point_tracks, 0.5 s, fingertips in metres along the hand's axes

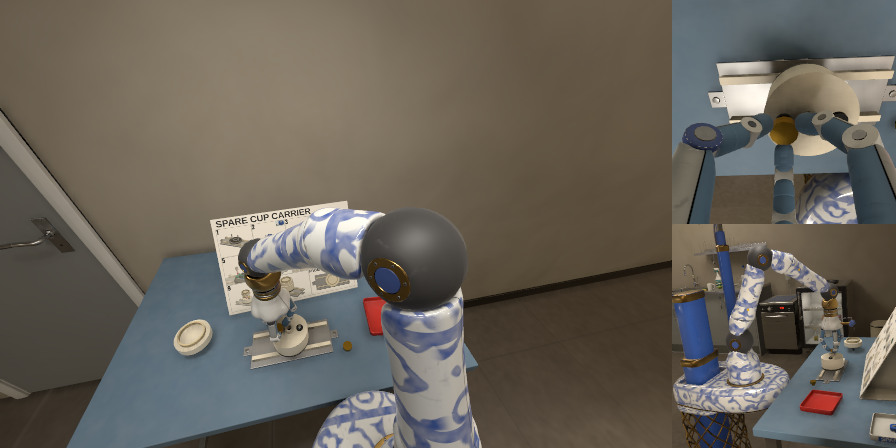R -151 265 616, 0 80 60, 94 21 -28, 23, tips 0 -20 146, 17 10 147, -17 10 146. Base. Camera 678, 0 -80 -60
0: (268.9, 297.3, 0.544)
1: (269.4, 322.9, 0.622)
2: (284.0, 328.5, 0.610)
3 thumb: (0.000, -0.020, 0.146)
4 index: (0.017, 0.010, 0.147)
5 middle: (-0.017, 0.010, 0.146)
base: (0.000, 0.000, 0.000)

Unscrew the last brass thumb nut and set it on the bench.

0: (269.0, 297.4, 0.544)
1: (272.5, 324.1, 0.620)
2: (281.0, 327.3, 0.612)
3 thumb: (0.000, -0.007, 0.139)
4 index: (-0.001, 0.000, 0.136)
5 middle: (0.000, 0.000, 0.136)
